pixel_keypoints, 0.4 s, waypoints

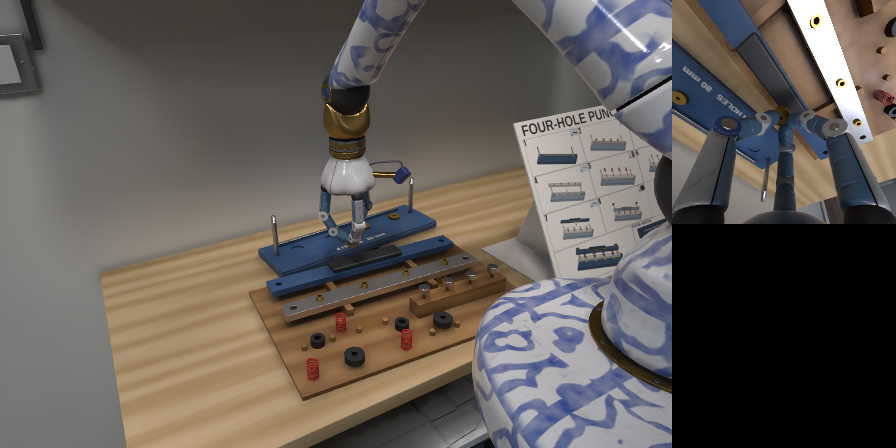R 24 20 857, 4 90 44, -64 36 -68, 8, tips 0 -15 145, 9 8 144, -7 7 144. Base. Camera 488, -4 -90 -44

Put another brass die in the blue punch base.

R498402594503486591495496586t500520488i478484482m521485482 B500500500
